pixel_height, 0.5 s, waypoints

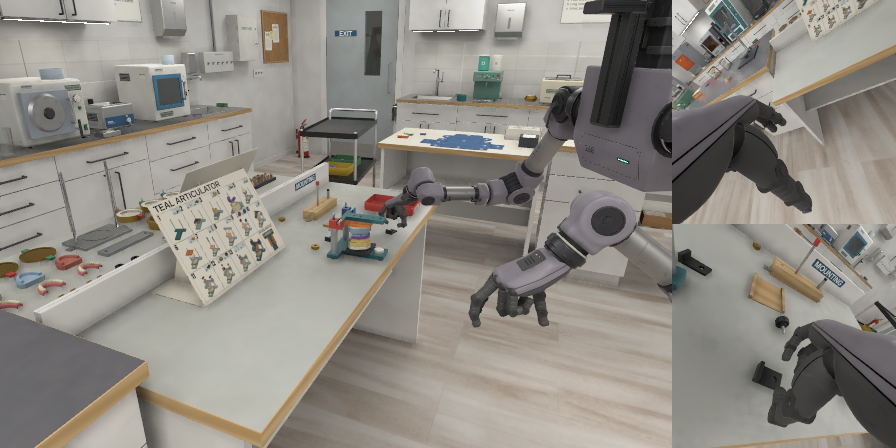R 214 627 1553, 0 100 0, -69 0 73, 22, tips 15 20 109, 23 73 110, 5 43 75, -11 40 66, -27 38 60. L 298 436 657, 0 100 0, 100 0 -7, 96, tips 15 10 124, 26 -103 125, 5 -104 125, -11 -40 66, -27 -37 59. Base. Camera 650, 0 37 93, 100 0 0

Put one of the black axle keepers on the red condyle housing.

R392231000500500500499t500500500i500500500m500500499r500500500l500501500 L508317214t500500500i500500500m500500500r500500500l500500500 B500500500
